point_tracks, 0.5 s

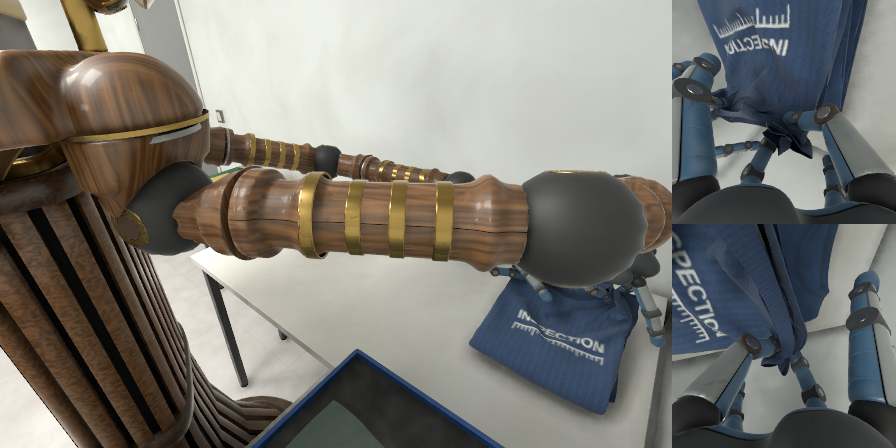R 625 159 746, 42 73 54, 91 -36 -21, 1, tips 0 -10 179, 124 0 174, 4 11 180, -116 0 177. L 485 122 851, 65 74 15, -74 59 32, 4, tips 0 12 174, 115 0 177, -2 -11 174, -115 0 177. Base. Camera 694, -8 -88 -47
0: (615.7, 257.8, 0.682)
1: (608.7, 295.6, 0.748)
2: (618.9, 292.6, 0.744)
3: (0.000, -0.010, 0.179)
4: (0.124, 0.000, 0.174)
5: (0.004, 0.011, 0.180)
6: (-0.116, 0.000, 0.177)
10: (497.3, 236.3, 0.833)
11: (520.3, 273.3, 0.855)
12: (528.9, 268.2, 0.847)
13: (0.000, 0.012, 0.174)
14: (0.115, 0.000, 0.177)
15: (-0.002, -0.011, 0.174)
16: (-0.115, 0.000, 0.177)
base: (0.000, 0.000, 0.000)

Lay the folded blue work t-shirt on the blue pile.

0: (612.0, 263.2, 0.713)
1: (606.9, 298.4, 0.780)
2: (616.2, 295.5, 0.776)
3: (0.000, 0.014, 0.163)
4: (0.129, 0.000, 0.171)
5: (0.000, -0.024, 0.154)
6: (-0.117, 0.000, 0.177)
10: (498.6, 240.9, 0.862)
11: (522.0, 275.7, 0.884)
12: (529.0, 271.6, 0.877)
13: (0.000, -0.001, 0.165)
14: (0.116, 0.000, 0.177)
15: (0.000, 0.009, 0.160)
